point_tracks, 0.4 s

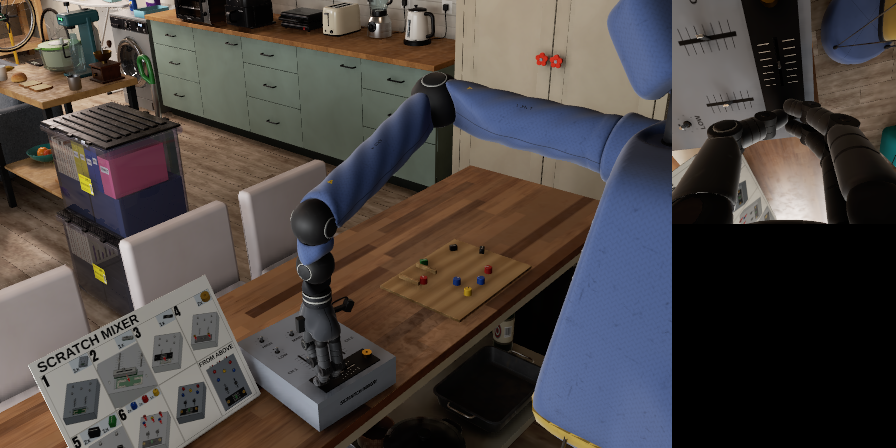R -31 316 1557, 4 89 45, 49 37 -79, 0, tips 0 -6 172, 15 8 176, -15 13 177. Base. Camera 1087, -5 -89 -45
0: (317.8, 324.1, 1.503)
1: (318.1, 368.5, 1.564)
2: (322.6, 373.4, 1.549)
3: (0.000, -0.006, 0.172)
4: (0.015, 0.008, 0.176)
5: (-0.015, 0.013, 0.177)
base: (0.000, 0.000, 0.000)

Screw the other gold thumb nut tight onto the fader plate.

0: (317.7, 324.5, 1.504)
1: (315.5, 365.8, 1.575)
2: (325.7, 377.2, 1.539)
3: (0.000, -0.026, 0.177)
4: (0.015, 0.025, 0.179)
5: (-0.015, 0.024, 0.178)
